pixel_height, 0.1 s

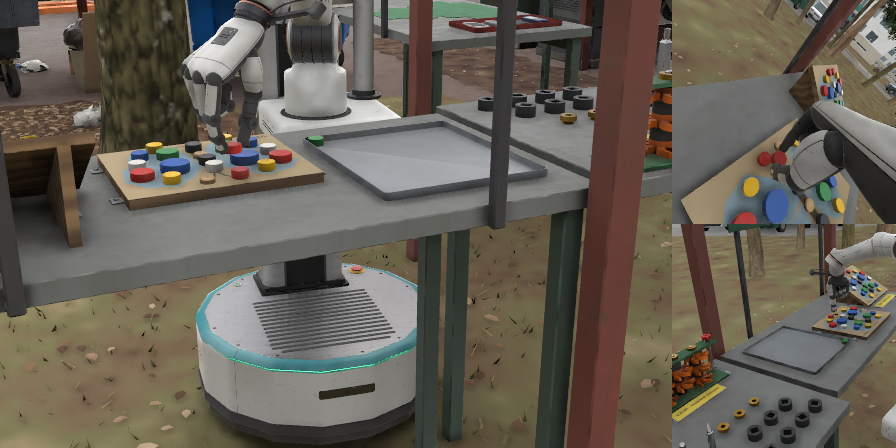R -177 402 1477, 1 100 1, -67 2 -74, 12, tips 21 43 177, 22 89 178, 9 64 89, -15 60 80, -31 59 73. Camera 483, -1 35 94, 100 1 0

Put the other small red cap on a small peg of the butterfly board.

R212148072498500501488t501508498i501493498m500500500r500500500l501499500
